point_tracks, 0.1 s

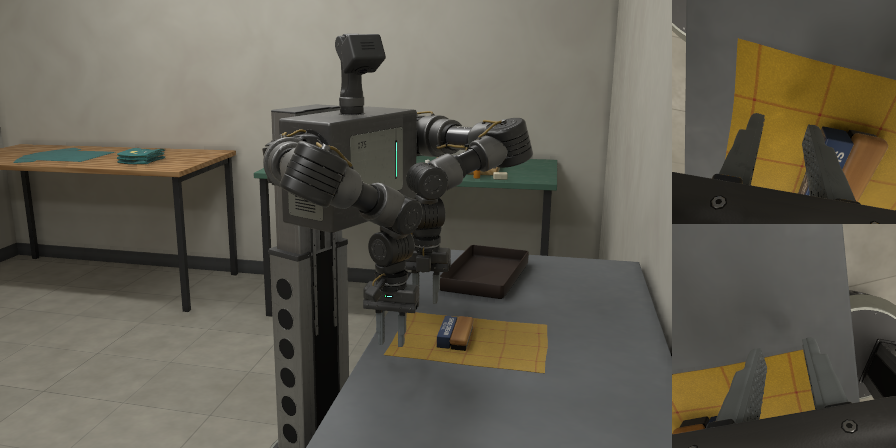R 119 247 1542, 2 97 26, -96 -6 29, 32. L 218 176 1735, 3 97 25, 96 5 -29, 34. Base. Camera 1487, -2 -97 -26
0: (390.3, 285.4, 1.512)
1: (402.2, 339.5, 1.535)
2: (378.4, 336.9, 1.550)
10: (425.1, 248.3, 1.705)
11: (436.2, 296.8, 1.727)
12: (413.9, 295.1, 1.743)
base: (0.000, 0.000, 0.000)

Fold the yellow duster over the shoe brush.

0: (391.4, 284.9, 1.546)
1: (403.1, 337.7, 1.569)
2: (379.8, 335.3, 1.584)
10: (414.5, 250.9, 1.735)
11: (424.6, 298.3, 1.759)
12: (404.5, 296.7, 1.774)
